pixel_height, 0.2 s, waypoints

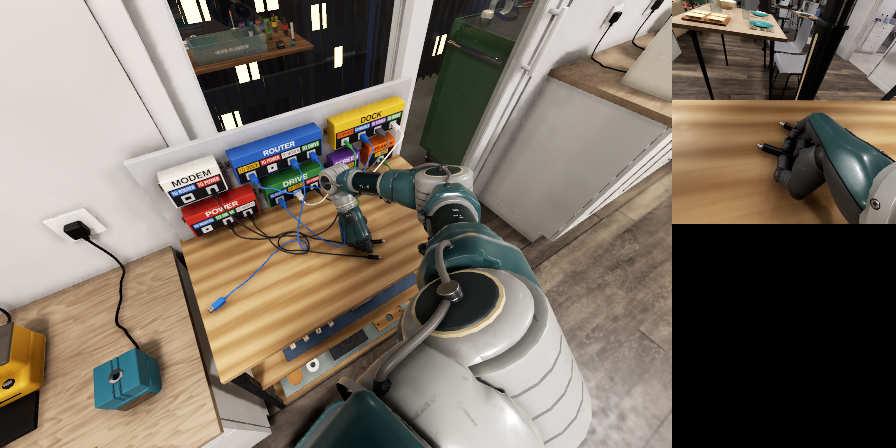R 102 674 455, 43 90 2, 5 0 -100, 0, tips 18 36 106, 19 56 108, 7 43 68, -10 40 61, -21 40 55. Base. Head -46 52. Camera 671, 0 79 62, 100 0 0

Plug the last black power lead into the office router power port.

R370244000499501501501t502516491i503485491m500500496r500501496l500500497 B501500501
